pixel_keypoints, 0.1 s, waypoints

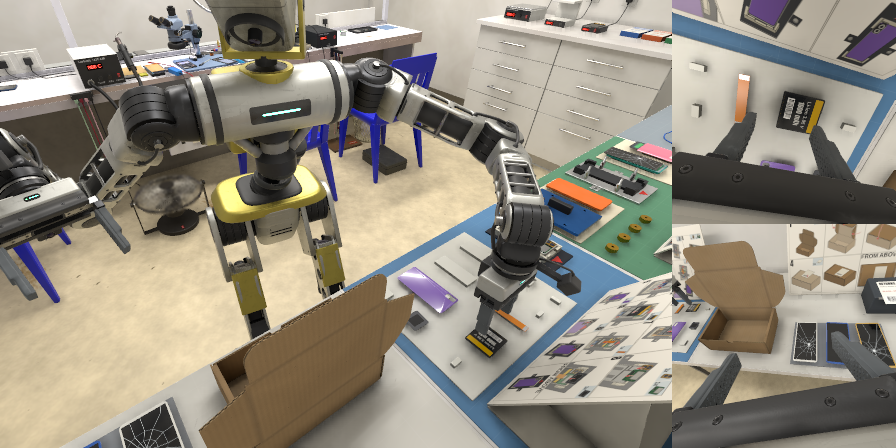R -351 56 507, 65 75 -11, -62 44 -65, 110. L 290 169 680, 2 81 58, -78 38 -49, 65. Base. Camera 609, 0 -79 -62

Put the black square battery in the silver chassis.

R195463500291526500189599500 L673576484641665490667629490 B500500500
